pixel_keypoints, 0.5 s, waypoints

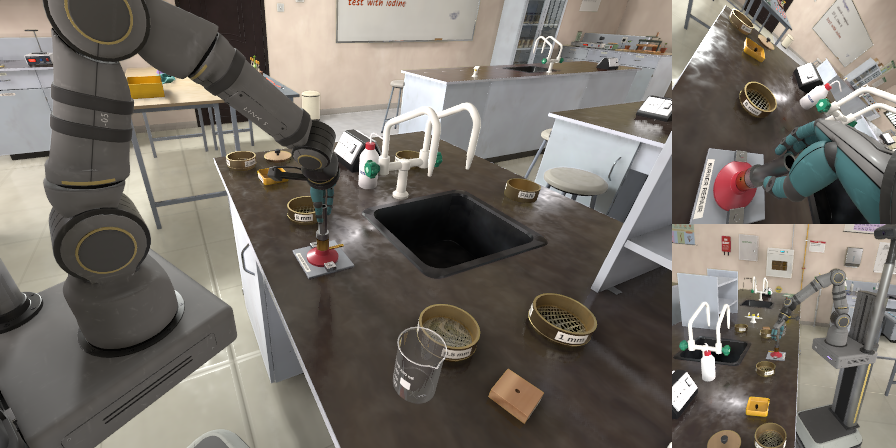R -29 -22 769, -2 86 51, 23 -49 84, 28, tips 12 19 104, 20 60 105, 5 60 105. Camera 503, 2 -85 -52

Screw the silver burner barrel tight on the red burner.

R485406497494487514478479485t500500500i500500500m500500500
